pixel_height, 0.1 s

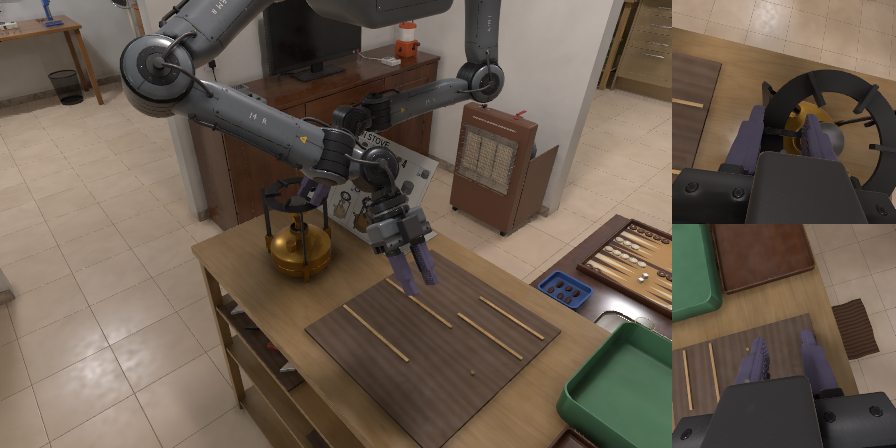R 131 542 569, 36 76 -53, -83 1 -55, 34. L -80 611 956, -49 77 -42, -66 -1 75, 40. Base. Camera 854, -1 59 81, 100 2 0

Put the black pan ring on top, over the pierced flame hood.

R419282312 L309197240501500501490 B500500500
